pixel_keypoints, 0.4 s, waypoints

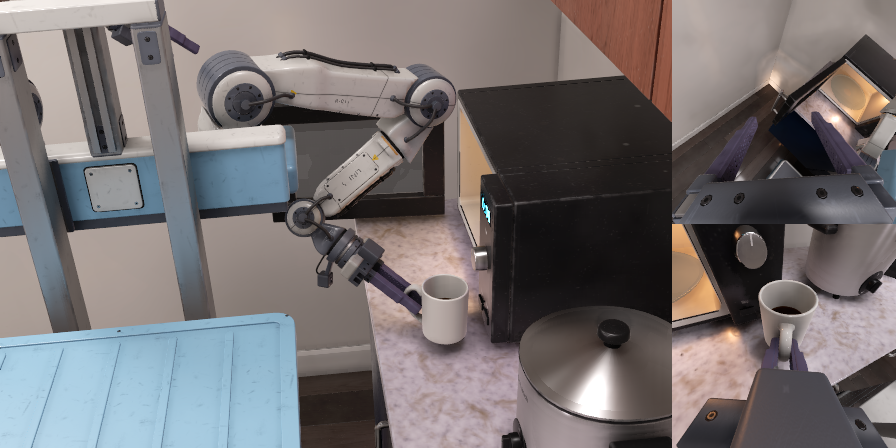R 139 137 1537, 79 61 -5, -42 48 -77, 14. L -303 -334 1717, 69 36 62, 68 -4 -73, 80. Camera 975, -7 -86 -50

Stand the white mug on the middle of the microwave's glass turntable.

R523553500580609496576619503 L292195500
